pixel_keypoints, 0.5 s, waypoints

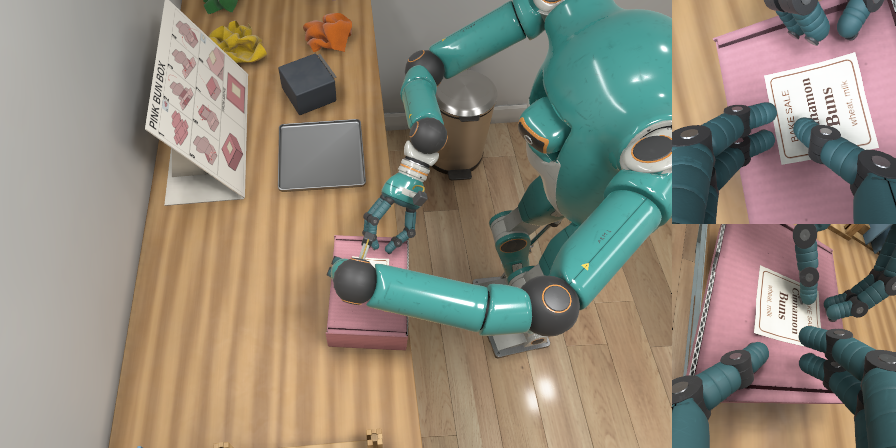R 94 40 1183, -38 91 14, -86 -29 -42, 22, tips 0 -20 145, 12 19 146, -12 19 147. L 38 100 1150, 3 4 100, 93 37 -4, 13, tips 0 16 146, 12 -14 147, -12 -14 146. Base. Camera 1115, -5 -54 -84

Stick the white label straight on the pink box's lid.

R568450507553536507536527507t500500500i500500500m500500500 L517579503527581502509570503t500501500i500500500m500500500 B500500500
